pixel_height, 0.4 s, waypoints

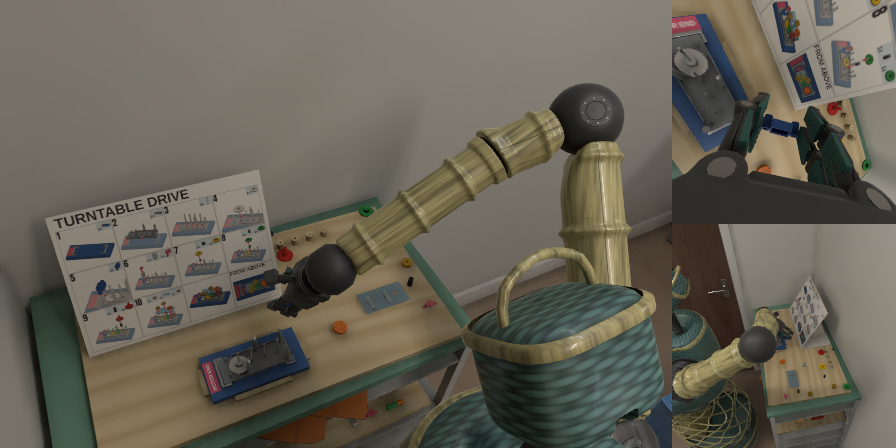R -28 918 692, -34 85 39, 27 -31 91, 48. Camera 1059, 6 71 70, 100 -8 0

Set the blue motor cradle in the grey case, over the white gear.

R250319139495473434495
